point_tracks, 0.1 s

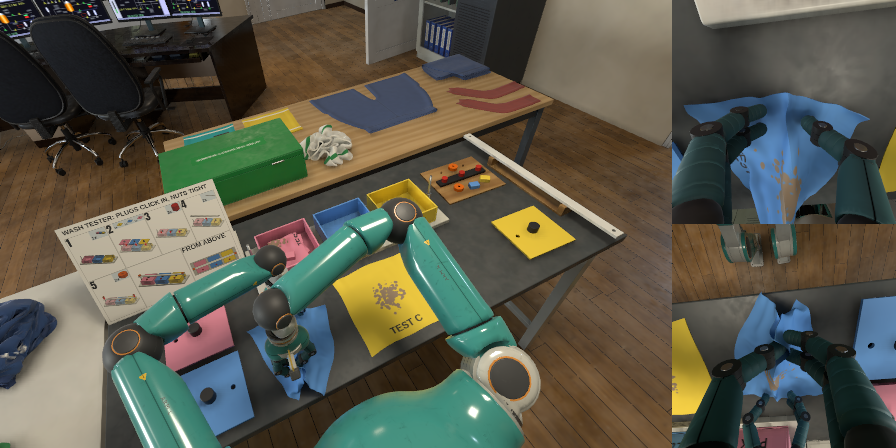R -89 315 763, 9 71 70, -92 32 -21, 0, tips 0 -6 143, 12 7 145, -12 7 145. L -126 246 925, 9 70 71, 96 -25 13, 38, tips 0 28 146, 12 -27 147, -12 -27 147. Base. Camera 850, -9 -70 -71
0: (285.3, 338.5, 0.679)
1: (299.8, 361.6, 0.765)
2: (291.3, 365.3, 0.761)
3: (0.000, -0.006, 0.143)
4: (0.012, 0.007, 0.145)
5: (-0.012, 0.007, 0.145)
10: (279.9, 288.8, 0.840)
11: (299.2, 310.5, 0.929)
12: (278.5, 316.6, 0.922)
13: (0.000, 0.028, 0.146)
14: (0.012, -0.027, 0.147)
15: (-0.012, -0.027, 0.147)
base: (0.000, 0.000, 0.000)

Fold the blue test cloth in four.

3: (0.000, 0.000, 0.141)
4: (0.012, 0.002, 0.143)
5: (-0.012, 0.002, 0.143)
10: (280.2, 289.7, 0.843)
11: (299.4, 311.3, 0.932)
12: (278.7, 317.3, 0.925)
14: (0.012, -0.026, 0.147)
15: (-0.012, -0.026, 0.146)
